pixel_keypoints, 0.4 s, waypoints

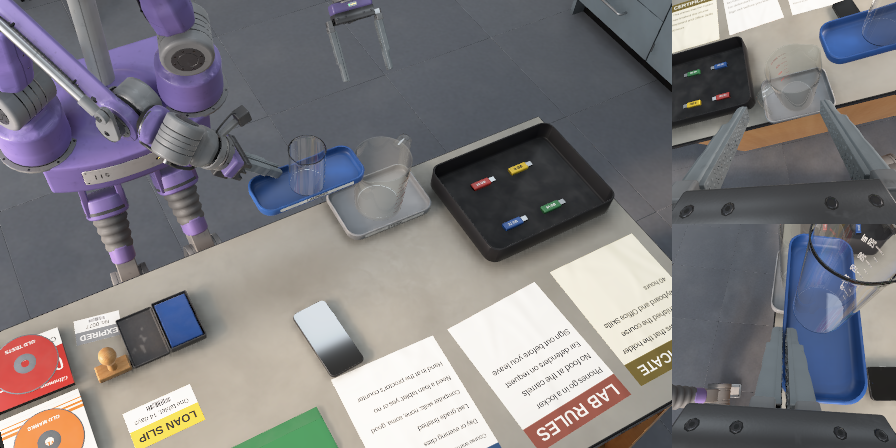R -119 -102 1443, 60 16 78, 47 73 -50, 3. L 61 -306 1510, 27 94 19, -94 30 -15, 80. Camera 1302, 2 -59 -81

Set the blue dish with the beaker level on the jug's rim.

R458347521496366518500376521 L514179500
